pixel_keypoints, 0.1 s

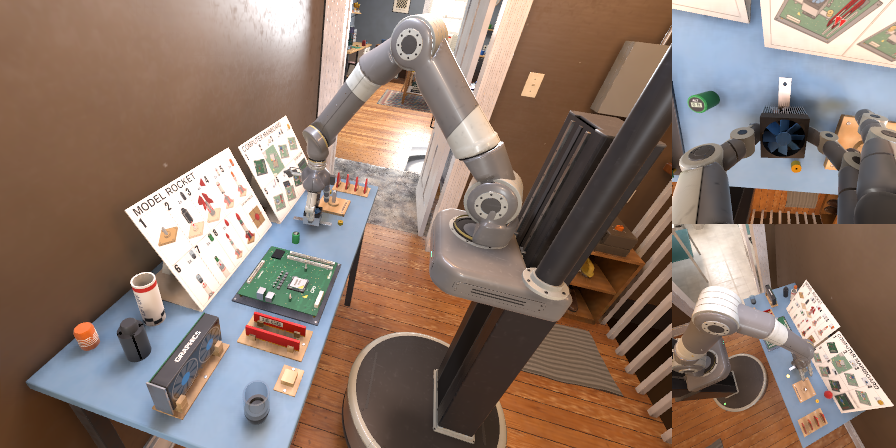R -81 -47 1159, -11 81 58, 16 -56 81, 52, tips 0 -39 176, 30 101 174, 0 36 178, -30 101 174. Base. Camera 672, 11 -83 -55

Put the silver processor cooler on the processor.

R480424475475476481479464472t500519495i500497501m500472491r500497501 B500500500
